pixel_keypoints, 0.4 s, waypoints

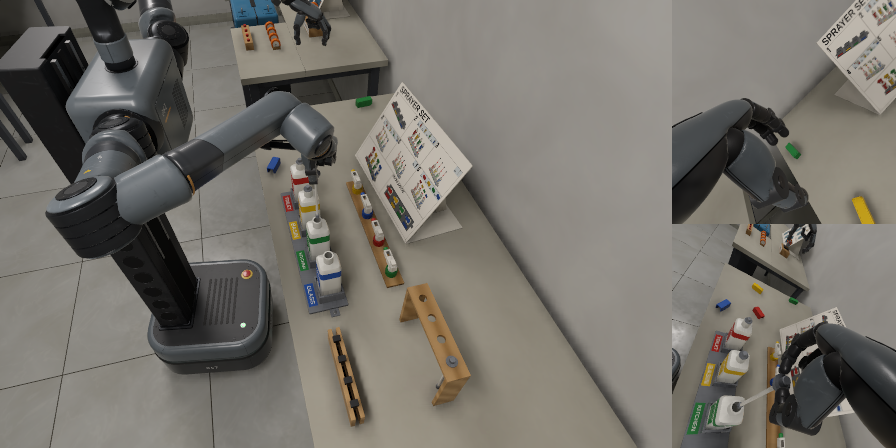R -44 -115 925, 0 65 76, 18 -75 64, 8, tips 18 28 108, 25 61 110, 6 44 63, -14 43 57. L -82 -610 1354, 0 65 76, -100 5 -5, 68, tips 17 -4 124, 27 -89 125, 6 -89 125, -13 -41 66. Base. Camera 1720, 0 -65 -76

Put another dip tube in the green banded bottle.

R479413588480473583481464576t501506497i500493496m500500500r500500500 L473168500459226500489224500t500501500i500500500m500500500r500500499 B500500500
